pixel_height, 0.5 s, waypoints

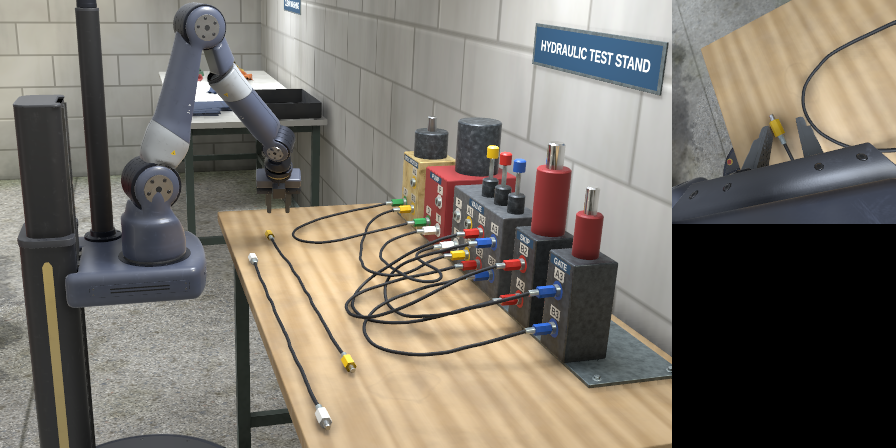R -139 604 2020, -4 87 49, 100 -1 9, 36. Base. Camera 694, 1 30 95, 100 -2 0

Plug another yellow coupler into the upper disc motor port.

R268217061500480500500 B500500500
